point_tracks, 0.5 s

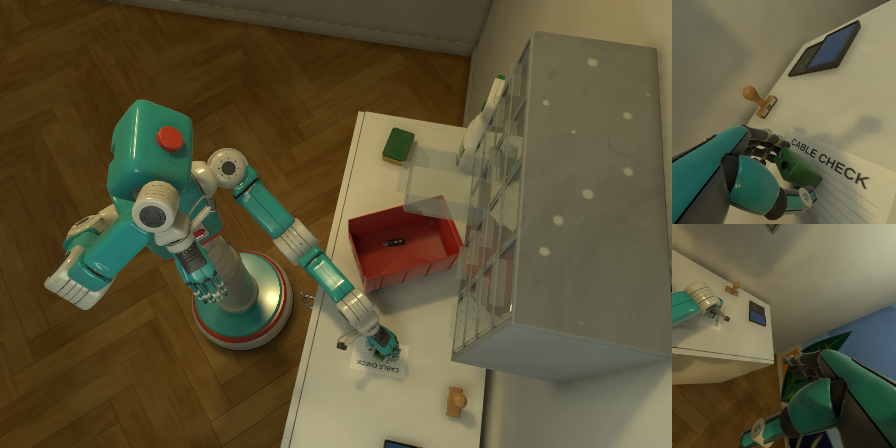R -209 86 803, 1 39 92, 55 77 -33, 63, tips 10 -8 81, 14 69 82, 3 70 83, -8 70 80, -19 69 68. L 98 293 1073, -2 56 83, -84 -46 29, 40, tips 10 -6 82, 13 -56 83, 3 -56 83, -8 -56 80, -18 -57 72. Camera 1137, -1 -39 -92
0: (190.3, 249.9, 0.693)
1: (199.6, 254.3, 0.817)
2: (222.4, 294.3, 0.789)
3: (0.010, -0.008, 0.081)
4: (0.014, 0.069, 0.082)
5: (0.003, 0.070, 0.083)
6: (-0.008, 0.070, 0.080)
7: (-0.019, 0.069, 0.068)
10: (384.3, 333.6, 0.973)
11: (367.3, 346.2, 1.081)
12: (390.4, 360.4, 1.064)
13: (0.010, -0.006, 0.082)
14: (0.013, -0.056, 0.083)
15: (0.003, -0.056, 0.083)
16: (-0.008, -0.056, 0.080)
17: (-0.018, -0.057, 0.072)

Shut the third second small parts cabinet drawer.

0: (190.4, 250.0, 0.693)
1: (199.7, 254.4, 0.817)
2: (222.5, 294.3, 0.790)
10: (379.4, 320.8, 0.933)
11: (366.1, 337.3, 1.041)
12: (390.6, 350.6, 1.021)
14: (0.014, -0.055, 0.083)
15: (0.003, -0.057, 0.082)
